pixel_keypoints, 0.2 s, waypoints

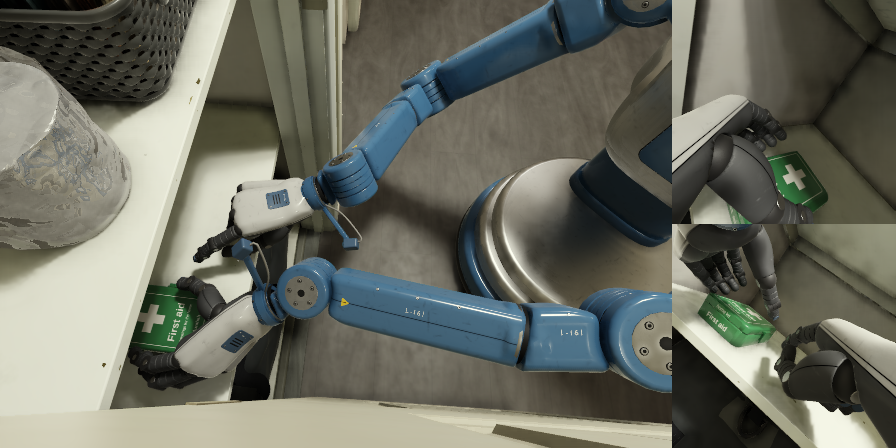R -194 48 786, -49 47 73, -84 -3 -55, 0, tips 46 111 134, 42 156 172, 8 57 91, -14 54 84, -31 53 77. L -293 163 645, -80 -9 59, 38 -84 39, 109, tips 21 -1 176, 30 -131 178, 6 -132 178, -18 -132 173, -39 -131 153. Camera 745, -1 -41 -91

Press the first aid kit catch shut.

R451486487429527487420526487t500500500i499500500m500500500r500500500l500499501 L363658466337578461292680452t500500500i500500500m500500500r500500500l499497499
